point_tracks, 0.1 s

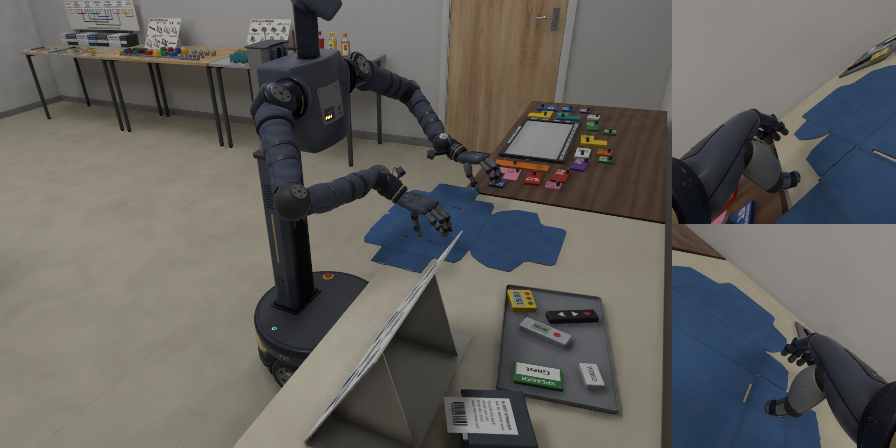R 282 19 1480, 36 89 29, 79 -13 -60, 73, tips 14 2 124, 22 92 126, 4 88 126, -14 90 122, -28 93 108. L 504 -134 1729, 41 91 -5, -50 27 82, 59, tips 14 -9 124, 23 -84 126, 3 -83 126, -12 -83 122, -29 -83 110. Base. Camera 1543, -6 -88 -48
0: (419.7, 191.9, 1.445)
1: (418.4, 231.5, 1.508)
2: (447.7, 227.6, 1.453)
3: (0.014, 0.002, 0.124)
4: (0.022, 0.092, 0.126)
5: (0.004, 0.088, 0.126)
6: (-0.014, 0.090, 0.122)
7: (-0.028, 0.093, 0.108)
10: (469.4, 151.0, 1.734)
11: (476.0, 187.1, 1.761)
12: (493.6, 179.2, 1.696)
13: (0.014, -0.009, 0.124)
14: (0.023, -0.084, 0.126)
15: (0.003, -0.083, 0.126)
16: (-0.012, -0.083, 0.122)
17: (-0.029, -0.083, 0.110)
base: (0.000, 0.000, 0.000)

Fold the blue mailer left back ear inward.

0: (421.6, 186.3, 1.465)
1: (417.0, 225.0, 1.532)
2: (447.5, 222.7, 1.476)
3: (0.014, 0.001, 0.124)
4: (0.021, 0.092, 0.126)
5: (0.004, 0.092, 0.125)
6: (-0.013, 0.092, 0.121)
10: (471.6, 150.0, 1.739)
11: (477.7, 186.6, 1.761)
12: (494.1, 178.2, 1.689)
13: (0.014, -0.007, 0.124)
14: (0.022, -0.085, 0.126)
15: (0.003, -0.085, 0.125)
16: (-0.013, -0.085, 0.122)
17: (-0.028, -0.087, 0.109)
